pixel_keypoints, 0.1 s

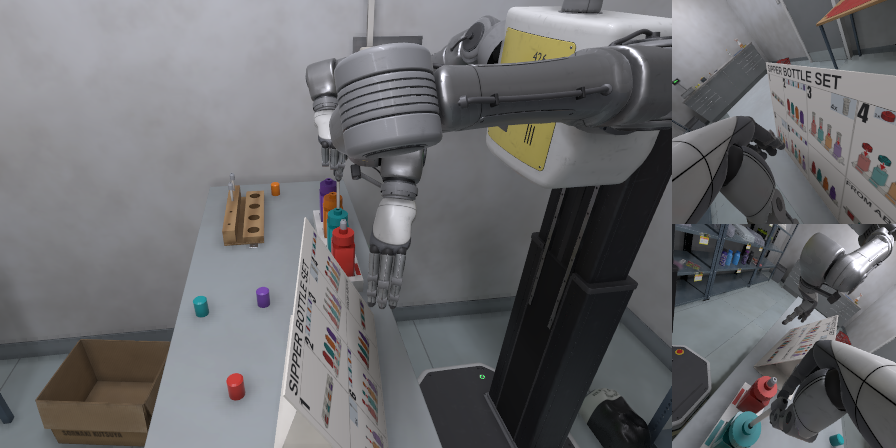R 4 -125 1054, 1 87 50, 15 49 -86, 3, tips 16 37 134, 17 64 136, 7 48 70, -11 45 63. L 82 99 788, 0 86 51, 21 -50 84, 104, tips 9 10 133, 25 -112 135, 6 -113 135, -11 -113 131. Base. Camera 696, 1 -86 -51

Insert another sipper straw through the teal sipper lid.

R500355504500425501501428507t501507498i501493498m500500500r500499501 L548495500547551500540612500t500500500m500500500r500500500 B500500500
